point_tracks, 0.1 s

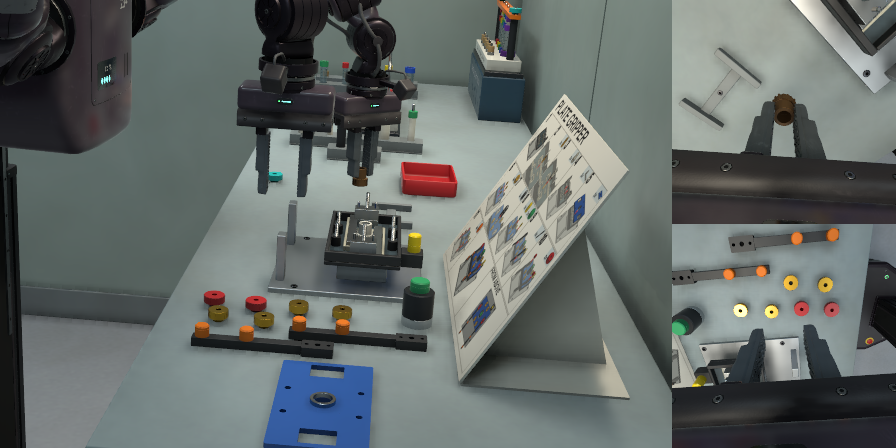R -64 -48 1219, -6 95 32, -100 -8 3, 36. L 39 -89 1610, -7 95 31, -83 12 -55, 17. Base. Camera 525, 6 -95 -32
0: (286.6, 85.1, 1.181)
1: (304.8, 185.1, 1.218)
2: (258.7, 181.5, 1.220)
10: (365.3, 93.0, 1.572)
11: (350.0, 168.2, 1.599)
12: (368.9, 166.1, 1.620)
base: (0.000, 0.000, 0.000)

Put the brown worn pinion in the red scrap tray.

0: (286.5, 85.1, 1.182)
1: (304.7, 185.0, 1.219)
2: (258.6, 181.4, 1.220)
10: (378.6, 88.6, 1.617)
11: (367.8, 161.3, 1.650)
12: (377.7, 160.2, 1.661)
